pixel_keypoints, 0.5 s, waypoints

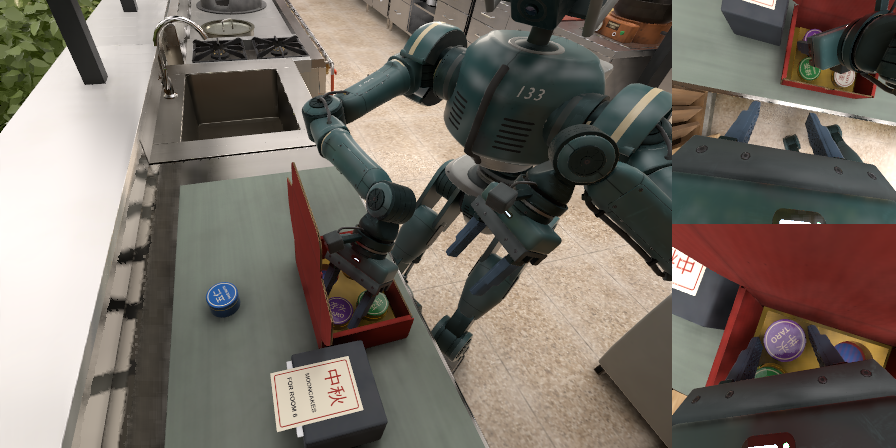R 4 147 620, -39 87 31, -72 -50 48, 65. L 197 66 533, -44 71 54, -24 -68 69, 65. Base. Camera 588, 4 -72 -69

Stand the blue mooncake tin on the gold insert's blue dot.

R533503440 B500500500
